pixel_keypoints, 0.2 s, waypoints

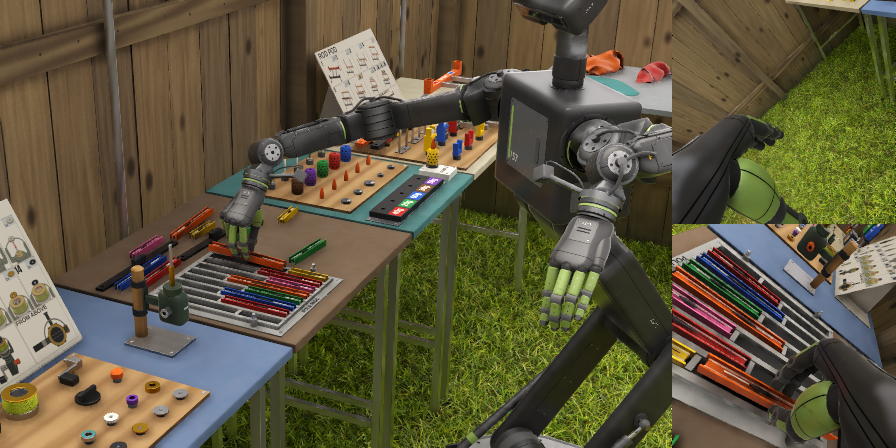R -198 59 2208, -3 92 39, -48 33 -81, 13, tips 14 32 124, 24 59 126, 6 61 125, -10 43 56, -22 42 51. L 347 123 1518, -2 92 39, 55 -31 78, 96, tips 15 12 123, 21 -106 124, 4 -106 125, -13 -107 122, -28 -104 102. Base. Camera 1753, 1 -92 -39

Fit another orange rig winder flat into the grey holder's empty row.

R411469501413540499408545504t502512496i499492497m500495498r500500500l500500500 L733511500 B500500500
